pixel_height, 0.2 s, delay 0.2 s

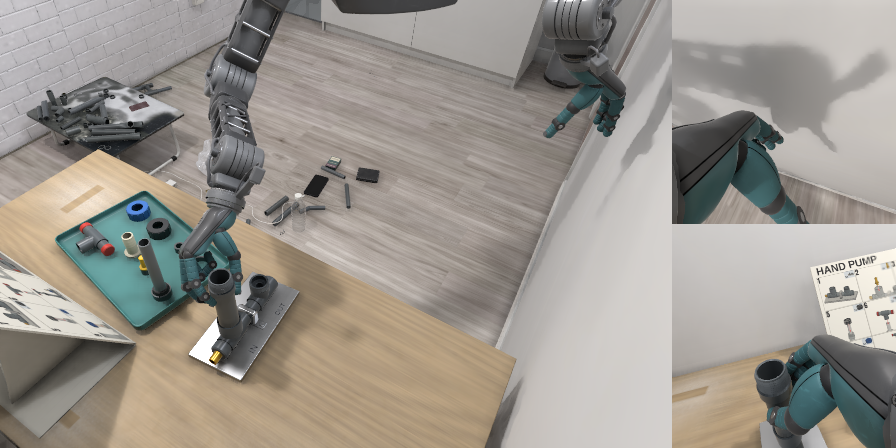R -156 624 450, 36 72 -60, -84 -3 -54, 26, tips 18 26 124, 24 67 126, 7 66 125, -10 43 56. L 448 450 693, -6 100 0, -97 -6 -23, 96, tips 15 12 123, 21 -106 124, 4 -106 125, -13 -107 122. Base. Camera 766, 3 71 70, 100 -5 0

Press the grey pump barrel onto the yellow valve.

R222293139502500500485t499531488i497482494m499485494r500500500 L578129317500500500500 B500500500
